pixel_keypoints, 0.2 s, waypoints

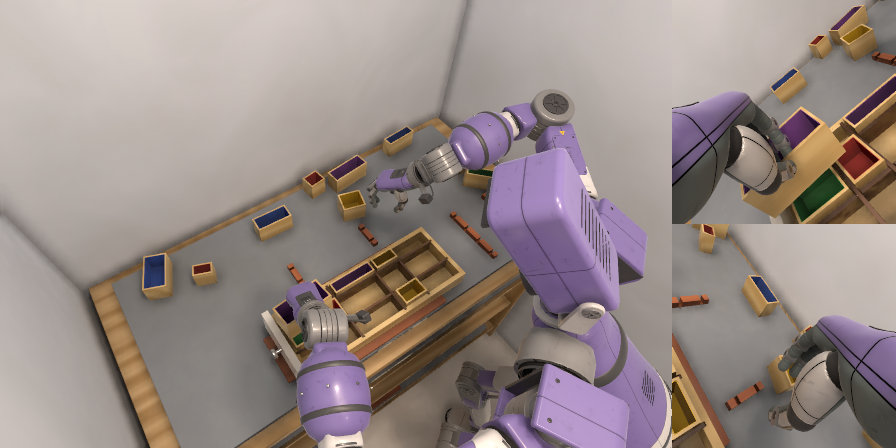R 133 -46 1165, 0 58 81, -90 -36 26, 42, tips 12 23 124, 21 79 125, 4 80 125, -10 40 66. L -58 195 993, -5 52 85, 41 79 -46, 0, tips 17 -43 121, 21 -59 124, 4 -55 122, -10 -40 66. Base. Camera 1104, 0 -58 -81

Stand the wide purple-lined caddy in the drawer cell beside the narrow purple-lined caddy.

R554426500562479499538465501t500500500i501500500m500500500r500500501 L502580519502617519497605519t501487494i499508497m500507496r500500500 B500500500
